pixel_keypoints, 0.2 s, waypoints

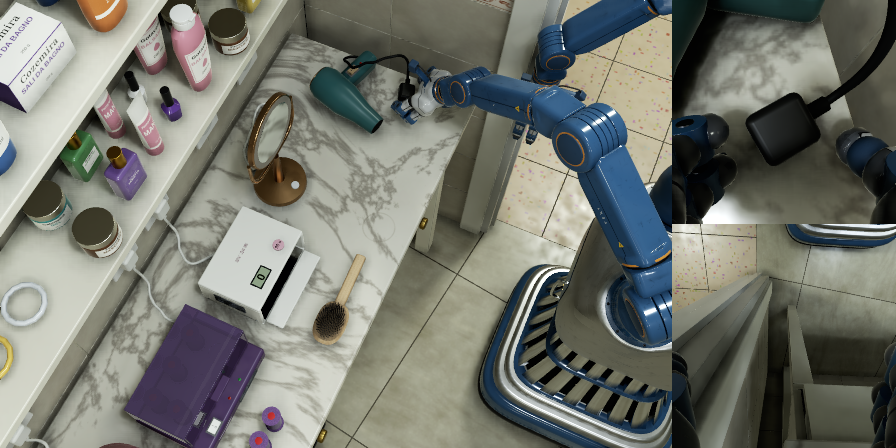R 444 -255 1810, 3 43 90, -43 82 -37, 115, tips 0 -72 116, 15 70 117, -15 70 117. L 175 -290 1826, -44 -8 89, 56 -80 21, 63, tips 0 44 116, 15 -42 118, -15 -42 118. Camera 1577, -3 -43 -90

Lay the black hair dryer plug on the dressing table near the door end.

L610299492591283493570328492t500504500i500497500m500497500
